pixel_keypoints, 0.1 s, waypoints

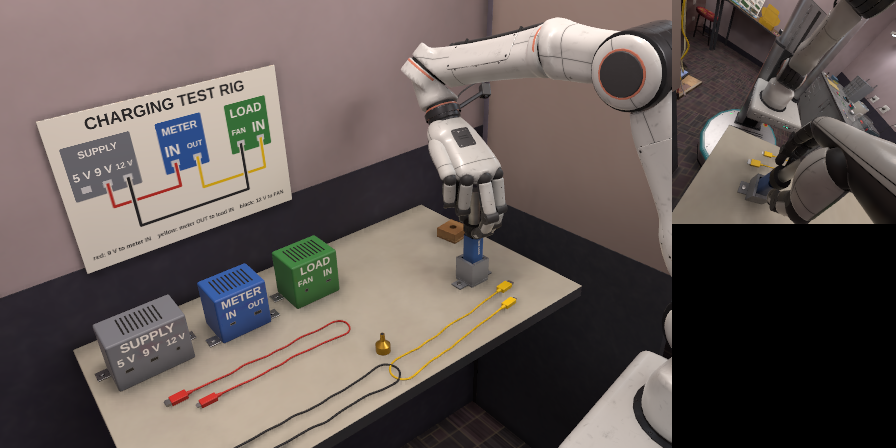R 259 -7 1122, 8 87 49, 35 43 -83, 42, tips 21 35 177, 34 97 178, 8 98 177, -14 60 83, -31 58 74. Camera 689, -8 -87 -48

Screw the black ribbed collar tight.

R637406501618488494652499508t500499500i500500500m500500500r500496507l501497508
